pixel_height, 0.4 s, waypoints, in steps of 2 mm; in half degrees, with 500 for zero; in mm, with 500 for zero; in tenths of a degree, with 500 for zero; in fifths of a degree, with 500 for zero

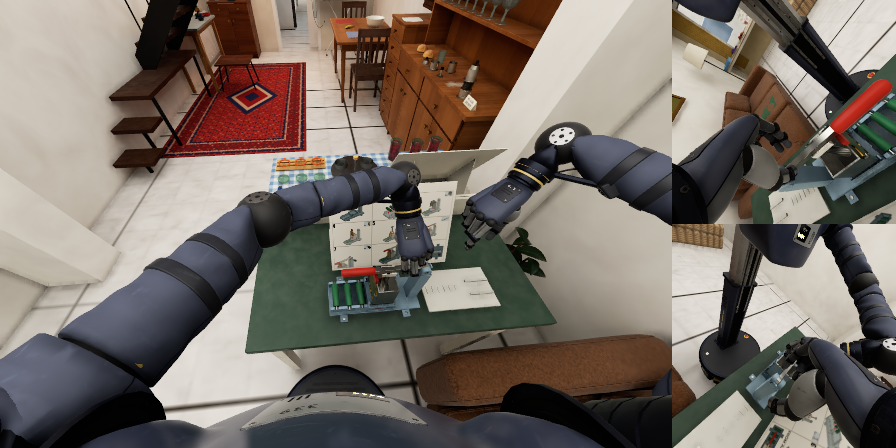R 321 414 282, 2 99 -13, -91 -4 -42, 31, tips 15 15 124, 15 79 126, 6 43 74, -10 40 66, -21 39 59. L 183 517 283, 24 97 -1, -1 1 100, 26, tips 15 -26 124, 23 -67 126, 6 -68 125, -10 -40 66, -21 -39 60. Base. Head -1 52. Camera 1525, 0 78 62, 100 0 0

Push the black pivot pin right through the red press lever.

R479239556500500500501t500500500m500500499r500500500l499500500 L407258512500500500499t500501500i500500500m500500500r500500500l501500500 B500500500
